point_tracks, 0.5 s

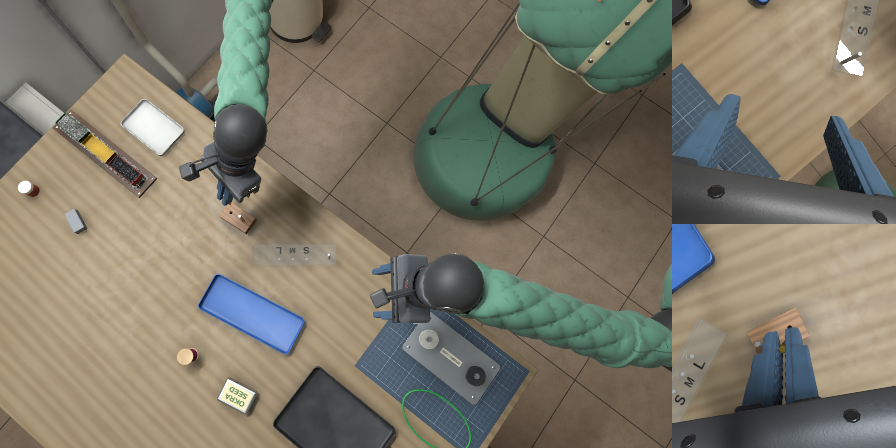R -222 -55 957, -31 46 83, -68 -72 15, 5. L 82 128 892, -44 19 88, -1 -98 21, 68. Camera 1913, 1 -21 -98
0: (232.1, 161.4, 0.857)
1: (228.0, 200.0, 0.955)
2: (220.1, 191.2, 0.959)
10: (417.3, 287.1, 0.786)
11: (378.7, 268.2, 0.901)
12: (379.9, 316.0, 0.882)

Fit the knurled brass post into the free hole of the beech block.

0: (231.7, 172.6, 0.896)
1: (228.1, 209.0, 0.993)
2: (219.8, 199.8, 0.997)
10: (416.9, 287.2, 0.787)
11: (378.4, 268.3, 0.901)
12: (379.6, 316.1, 0.883)
